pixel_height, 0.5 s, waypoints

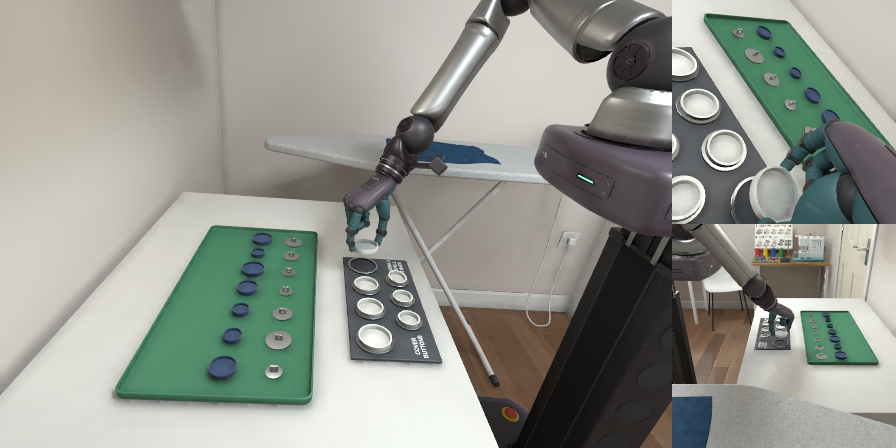R 91 367 676, 4 100 -7, -86 0 -52, 31, tips 15 16 124, 15 78 126, 6 45 63, -10 43 56, -22 42 51. Camera 433, 4 44 90, 100 -8 0

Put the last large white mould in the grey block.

R363255035500500500485t501509499i501491499m500500500r500499500l501499501
